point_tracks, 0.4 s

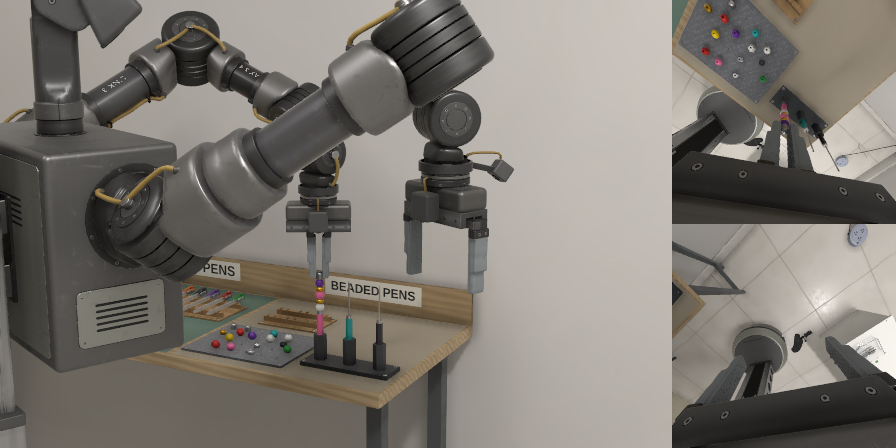R 142 66 1390, 1 98 21, 59 17 -79, 110. L -29 81 1834, 1 98 21, 100 -1 -1, 11. Camera 640, -1 -98 -21
0: (444.3, 183.4, 1.364)
1: (411.0, 263.2, 1.441)
2: (477.2, 283.5, 1.339)
10: (317.6, 201.9, 1.809)
11: (327.2, 269.5, 1.834)
12: (309.5, 269.6, 1.834)

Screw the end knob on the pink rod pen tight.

0: (444.3, 183.3, 1.365)
1: (411.1, 263.1, 1.442)
2: (477.2, 283.3, 1.339)
10: (318.0, 201.9, 1.809)
11: (322.8, 271.3, 1.823)
12: (314.4, 267.9, 1.846)
